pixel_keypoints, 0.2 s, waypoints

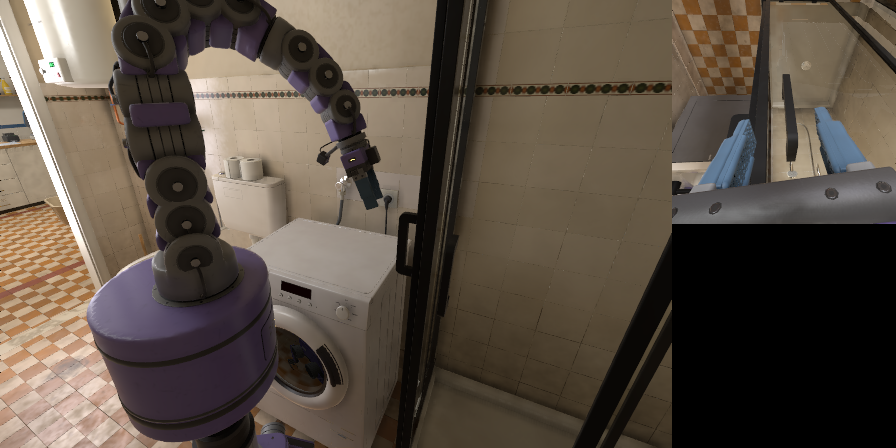R 89 -60 724, 38 89 25, 28 -37 88, 60. Base. Camera 1452, -2 -92 -40

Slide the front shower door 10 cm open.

R537415527549493518560476508 B501500500
